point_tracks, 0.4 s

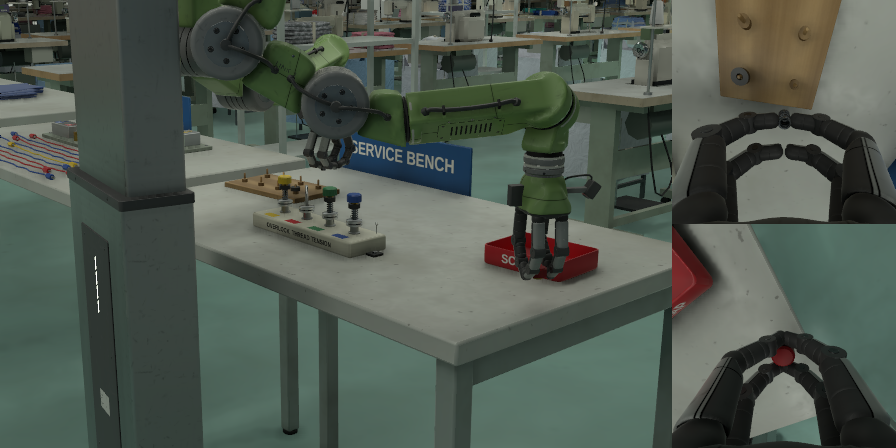R 306 70 1455, 0 97 25, 23 24 -94, 0, tips 19 -3 146, 18 4 146, -18 2 146, -18 -4 147. L -13 -122 2154, 1 97 26, 61 -21 76, 8, tips 19 12 131, 18 -12 130, -18 -8 129, -18 9 128. Base. Camera 1313, 0 -97 -25
0: (541.3, 191.8, 1.425)
1: (534.4, 267.4, 1.464)
2: (540.0, 271.2, 1.445)
3: (0.019, -0.003, 0.146)
4: (0.018, 0.004, 0.146)
5: (-0.018, 0.002, 0.146)
6: (-0.018, -0.004, 0.147)
10: (328.6, 115.2, 2.123)
11: (332.9, 167.5, 2.165)
12: (325.1, 169.6, 2.143)
13: (0.019, 0.012, 0.131)
14: (0.018, -0.012, 0.130)
15: (-0.018, -0.008, 0.129)
16: (-0.018, 0.009, 0.128)
base: (0.000, 0.000, 0.000)

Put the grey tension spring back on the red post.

0: (541.5, 192.1, 1.424)
1: (534.6, 267.7, 1.464)
2: (540.2, 271.5, 1.445)
3: (0.018, 0.003, 0.143)
4: (0.018, -0.005, 0.142)
5: (-0.018, -0.005, 0.142)
6: (-0.018, 0.005, 0.142)
10: (347.3, 111.5, 2.029)
11: (350.5, 166.8, 2.066)
12: (343.9, 168.0, 2.053)
13: (0.019, 0.010, 0.129)
14: (0.018, -0.008, 0.128)
15: (-0.018, -0.009, 0.129)
16: (-0.018, 0.010, 0.128)
